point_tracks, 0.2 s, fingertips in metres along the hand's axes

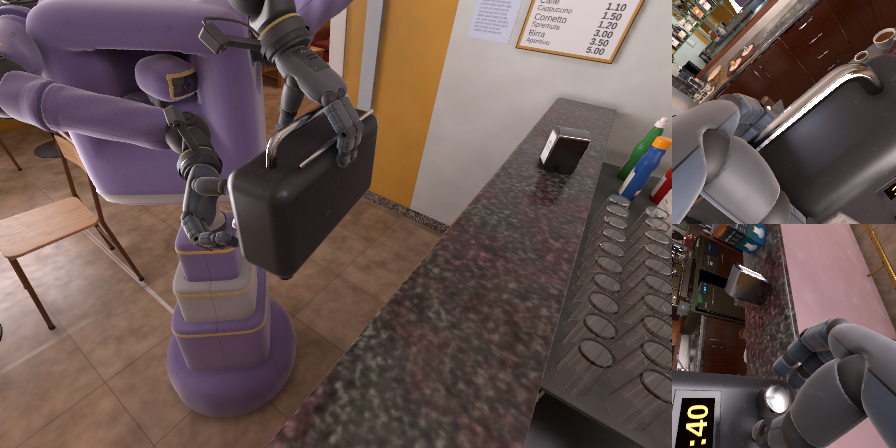R -136 -6 456, 87 34 -37, -42 89 -18, 41, tips 17 12 106, 26 69 107, 7 69 107. L -26 -104 446, -1 81 59, -86 -31 40, 83, tips 18 15 102, 26 -86 107, 7 -86 107. Camera 472, 6 -79 -61
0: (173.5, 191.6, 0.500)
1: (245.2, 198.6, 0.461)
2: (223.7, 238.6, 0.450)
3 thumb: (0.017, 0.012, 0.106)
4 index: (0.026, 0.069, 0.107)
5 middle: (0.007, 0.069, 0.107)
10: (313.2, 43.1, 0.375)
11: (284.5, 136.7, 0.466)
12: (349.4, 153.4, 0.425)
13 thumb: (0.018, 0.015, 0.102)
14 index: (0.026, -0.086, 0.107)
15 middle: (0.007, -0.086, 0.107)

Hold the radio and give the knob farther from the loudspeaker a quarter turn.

0: (175.2, 191.9, 0.498)
1: (247.3, 198.7, 0.460)
2: (225.7, 239.2, 0.449)
3 thumb: (0.017, 0.011, 0.106)
5 middle: (0.007, 0.068, 0.106)
10: (312.9, 39.9, 0.373)
11: (287.5, 135.3, 0.462)
12: (344.9, 150.0, 0.426)
13 thumb: (0.014, 0.003, 0.105)
14 index: (0.026, -0.058, 0.105)
15 middle: (0.007, -0.067, 0.107)
